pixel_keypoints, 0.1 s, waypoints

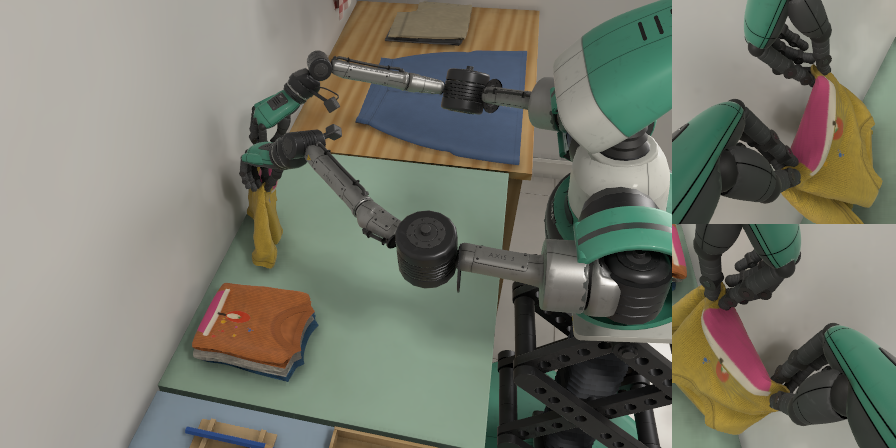R -155 -174 1430, -19 67 72, -85 25 -46, 2, tips 13 38 125, 22 54 126, 4 55 127, -13 47 121, -27 49 110. L -154 -89 1349, -18 67 72, 66 63 -41, 0, tips 15 -36 125, 20 -51 126, 5 -51 126, -13 -47 122, -28 -49 109. Base. Camera 1067, -6 -73 -68

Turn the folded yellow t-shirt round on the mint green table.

R441331507437393506432395508t506533485i498481492m501487493r500500500l500501500 L437383507434449506429441506t503466484i500519492m500508496r500500500l500500500 B500499500
